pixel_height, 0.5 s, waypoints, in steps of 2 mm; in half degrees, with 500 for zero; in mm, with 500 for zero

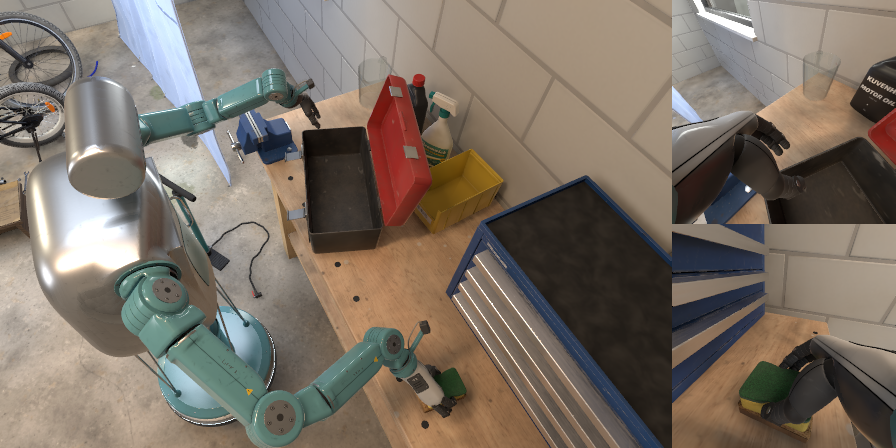R 253 1086 249, 54 82 19, 33 0 -94, 53, tips 15 13 125, 21 80 126, 4 82 126. L -63 985 1037, 52 82 -22, 9 -31 -95, 45, tips 15 -17 124, 21 -77 125, 4 -77 125. Camera 2027, 0 84 55, 100 0 0

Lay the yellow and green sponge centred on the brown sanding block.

R442387469500500500499t500498500i500503500m500503500 L315119521500500500491t500495500i500507500m500505500
